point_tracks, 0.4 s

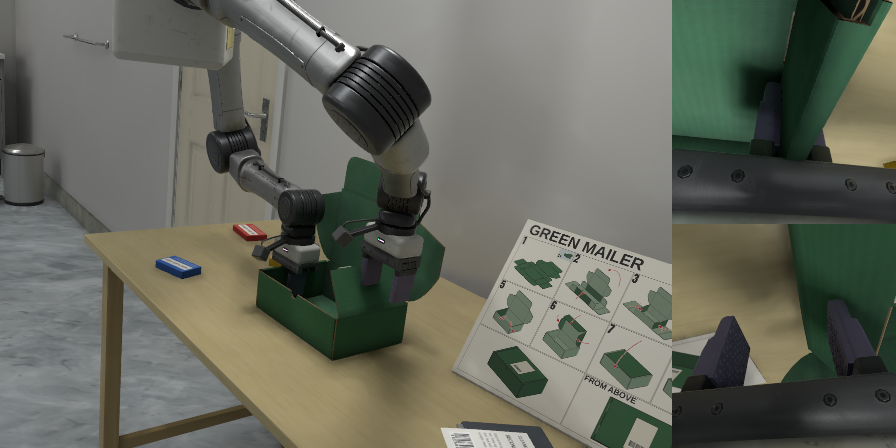R 85 107 1167, -14 94 30, -60 -32 73, 66. L -90 132 1394, -12 95 28, -61 -29 74, 9. Base. Camera 542, 11 -96 -27
0: (395.6, 219.3, 1.130)
1: (400.7, 294.9, 1.135)
2: (368.3, 275.5, 1.198)
10: (297.4, 231.8, 1.361)
11: (287.5, 284.5, 1.404)
12: (295.4, 289.6, 1.383)
base: (0.000, 0.000, 0.000)

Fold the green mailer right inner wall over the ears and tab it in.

0: (390.7, 242.9, 1.143)
1: (386.0, 314.9, 1.167)
2: (357.0, 286.7, 1.225)
10: (297.1, 233.7, 1.361)
11: (288.4, 287.2, 1.401)
12: (293.9, 290.7, 1.387)
